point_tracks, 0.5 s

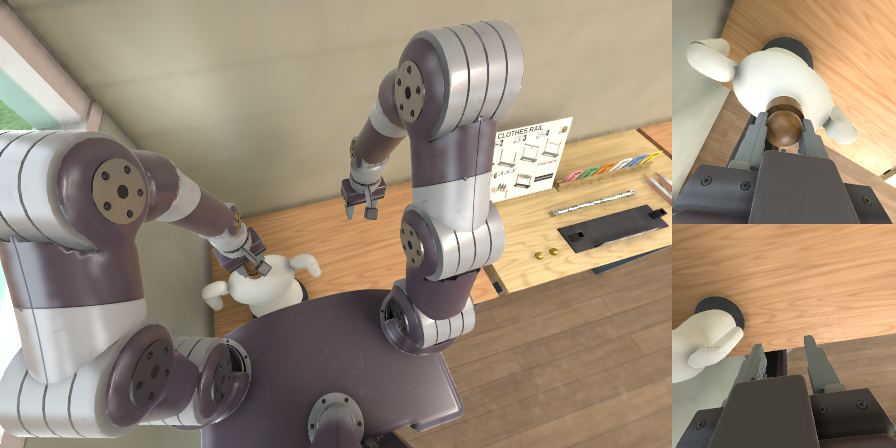R 63 -36 716, -1 47 88, 96 -25 14, 48. L -211 105 677, 0 50 87, 78 -54 31, 40. Base. Camera 1047, 0 -50 -87
0: (363.2, 182.3, 0.610)
1: (346.4, 212.5, 0.711)
2: (370.5, 206.4, 0.721)
10: (236.1, 244.2, 0.573)
11: (261.5, 257.6, 0.686)
12: (240.8, 271.6, 0.667)
base: (0.000, 0.000, 0.000)

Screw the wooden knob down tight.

0: (363.3, 182.2, 0.610)
1: (346.5, 212.5, 0.711)
2: (370.7, 206.3, 0.721)
10: (235.7, 244.4, 0.573)
11: (261.9, 264.6, 0.677)
12: (240.1, 264.8, 0.677)
